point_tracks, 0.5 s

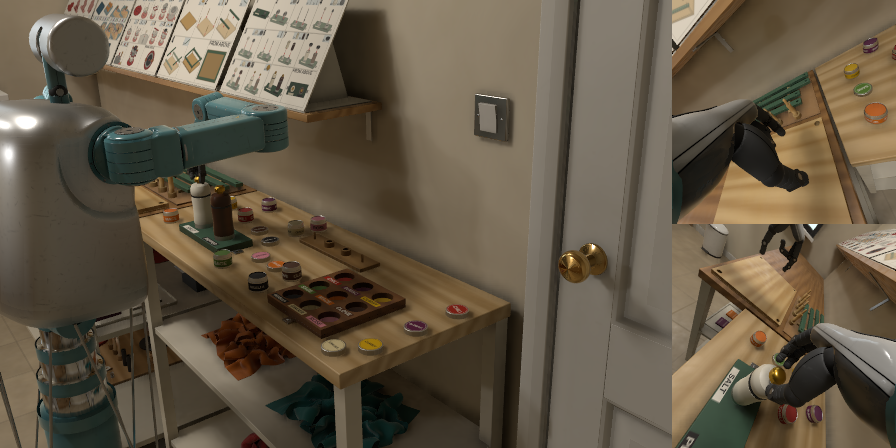R -365 -126 1859, 4 94 34, -49 -28 83, 37, tips 15 22 124, 24 73 125, 6 74 125. L -656 -186 2017, 12 95 29, -54 31 -78, 43, tips 15 -7 125, 15 -86 125, 6 -44 74. Base. Camera 656, -4 -94 -34
0: (192.7, 130.9, 1.819)
1: (201.1, 177.8, 1.836)
2: (194.1, 173.1, 1.883)
3: (0.015, 0.022, 0.124)
4: (0.024, 0.073, 0.125)
5: (0.006, 0.074, 0.125)
10: (97.8, 117.0, 1.983)
11: (98.2, 161.0, 1.992)
12: (115.7, 155.8, 2.042)
13: (0.015, -0.007, 0.125)
14: (0.015, -0.086, 0.125)
15: (0.006, -0.044, 0.074)
base: (0.000, 0.000, 0.000)

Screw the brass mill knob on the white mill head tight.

0: (192.8, 131.3, 1.819)
1: (200.5, 177.7, 1.841)
2: (194.8, 173.9, 1.878)
3: (0.015, 0.026, 0.124)
4: (0.024, 0.066, 0.125)
5: (0.006, 0.065, 0.125)
10: (97.8, 116.9, 1.982)
11: (98.2, 160.9, 1.992)
12: (115.7, 155.7, 2.041)
15: (0.006, -0.044, 0.075)
